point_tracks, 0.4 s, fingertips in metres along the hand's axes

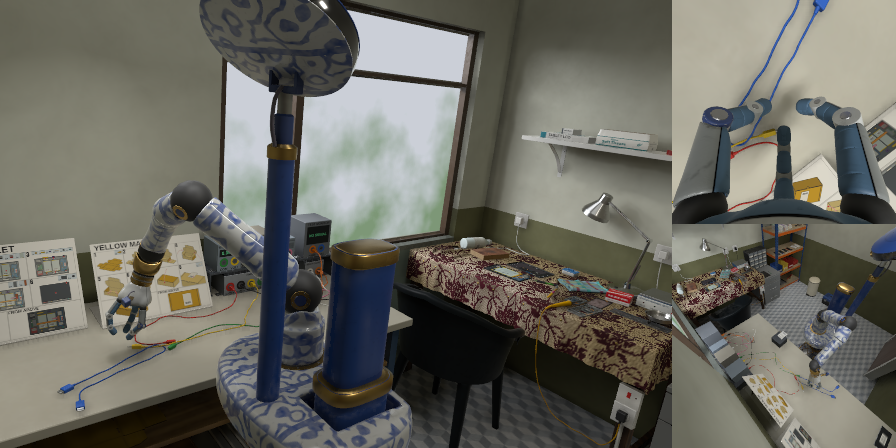R -606 306 1428, -35 93 7, -85 -35 40, 34, tips 0 -25 147, 21 12 146, -22 13 147. Base. Camera 818, 9 -96 -26
0: (136.2, 291.3, 1.420)
1: (129.0, 334.3, 1.418)
2: (116.3, 326.1, 1.439)
3 thumb: (0.000, -0.025, 0.147)
4 index: (0.021, 0.012, 0.146)
5 middle: (-0.022, 0.013, 0.147)
base: (0.000, 0.000, 0.000)

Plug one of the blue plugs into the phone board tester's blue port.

0: (101.5, 301.7, 1.338)
1: (102.5, 346.8, 1.346)
2: (85.3, 341.3, 1.356)
3 thumb: (0.000, -0.024, 0.147)
